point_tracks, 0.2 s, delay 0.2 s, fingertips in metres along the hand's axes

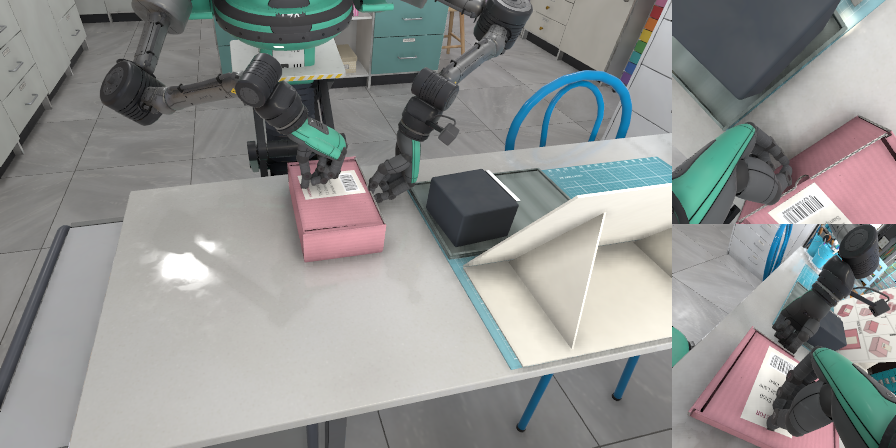R -26 -82 792, -6 76 64, 99 -5 15, 1, tips 12 15 126, 18 31 115, 4 31 114, -10 43 56, -22 42 51. L 65 -63 833, -83 52 21, -51 -56 -65, 0, tips 17 -47 119, 15 -65 126, 7 -43 74, -10 -40 66, -21 -39 59. Base. Camera 1284, 2 -76 -65
0: (323.8, 119.5, 0.715)
1: (315.4, 179.2, 0.791)
2: (326.7, 178.8, 0.794)
3 thumb: (0.012, 0.015, 0.126)
4 index: (0.018, 0.031, 0.115)
5 middle: (0.004, 0.031, 0.114)
6 ring: (-0.010, 0.043, 0.056)
7 little: (-0.022, 0.042, 0.051)
10: (422.2, 157.0, 0.808)
11: (366.1, 187.6, 0.826)
12: (370.8, 193.9, 0.839)
13 thumb: (0.017, -0.047, 0.119)
14 index: (0.015, -0.065, 0.126)
15 middle: (0.007, -0.043, 0.074)
16 ring: (-0.010, -0.040, 0.066)
17 little: (-0.021, -0.039, 0.059)
base: (0.000, 0.000, 0.000)

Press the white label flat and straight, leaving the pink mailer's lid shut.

0: (333.5, 121.5, 0.724)
1: (327.6, 180.2, 0.801)
2: (338.1, 179.3, 0.803)
3 thumb: (0.022, 0.083, 0.095)
4 index: (0.018, 0.030, 0.115)
5 middle: (0.004, 0.031, 0.113)
7 little: (-0.022, 0.042, 0.052)
10: (414.8, 158.9, 0.807)
11: (352.7, 181.0, 0.811)
12: (367.9, 201.4, 0.853)
13 thumb: (0.013, 0.005, 0.124)
14 index: (0.015, -0.064, 0.126)
15 middle: (0.007, -0.042, 0.073)
16 ring: (-0.010, -0.040, 0.065)
17 little: (-0.022, -0.040, 0.059)
